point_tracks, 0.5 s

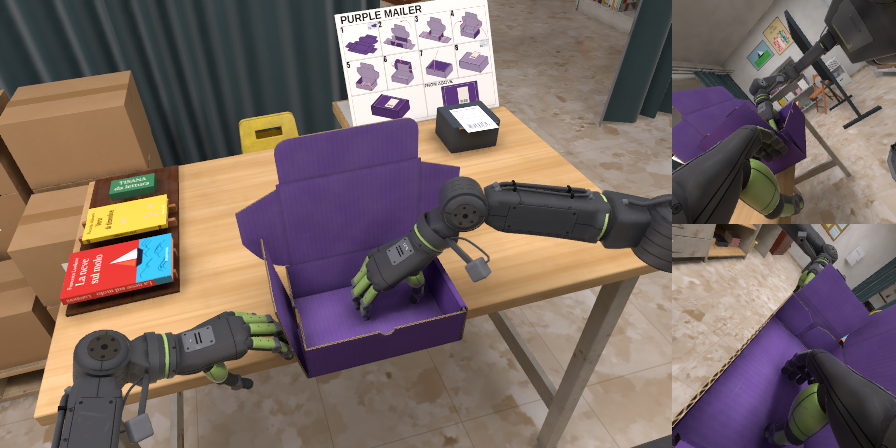R 92 137 829, 2 69 72, -97 20 -17, 71, tips 13 4 124, 22 91 125, 4 89 125, -13 89 122, -28 91 109. L -105 212 725, 52 50 69, -75 65 11, 61, tips 15 -8 125, 21 -85 126, 5 -84 125, -13 -86 122, -28 -88 109. Base. Camera 1461, -6 -76 -64
0: (394.1, 258.6, 0.742)
1: (414.7, 297.7, 0.836)
2: (363.8, 310.1, 0.821)
3: (0.013, 0.004, 0.124)
4: (0.022, 0.091, 0.125)
5: (0.004, 0.089, 0.125)
6: (-0.013, 0.089, 0.122)
7: (-0.028, 0.091, 0.109)
10: (206.9, 339.1, 0.642)
11: (243.8, 382.8, 0.730)
12: (284.3, 348.9, 0.721)
13: (0.015, -0.008, 0.125)
14: (0.021, -0.085, 0.126)
15: (0.005, -0.084, 0.125)
16: (-0.013, -0.086, 0.122)
17: (-0.028, -0.088, 0.109)
base: (0.000, 0.000, 0.000)

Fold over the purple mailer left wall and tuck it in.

0: (394.5, 263.6, 0.753)
1: (415.1, 301.8, 0.846)
2: (366.1, 314.0, 0.833)
3: (0.015, 0.005, 0.124)
4: (0.021, 0.088, 0.126)
7: (-0.027, 0.091, 0.108)
10: (215.0, 314.8, 0.649)
11: (248.6, 362.8, 0.735)
12: (291.0, 331.2, 0.725)
15: (0.003, -0.088, 0.125)
